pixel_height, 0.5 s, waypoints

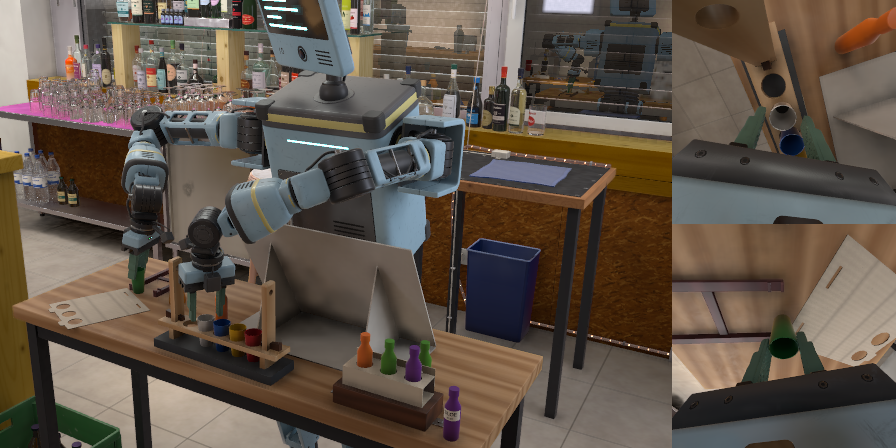R -513 733 1844, -20 98 6, -29 -1 -96, 35. L -275 693 1509, -8 99 14, 88 0 48, 50. Base. Camera 791, 0 31 95, 100 -1 0

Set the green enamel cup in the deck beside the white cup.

R136268068500500500466 L214261211494546504500 B500500500
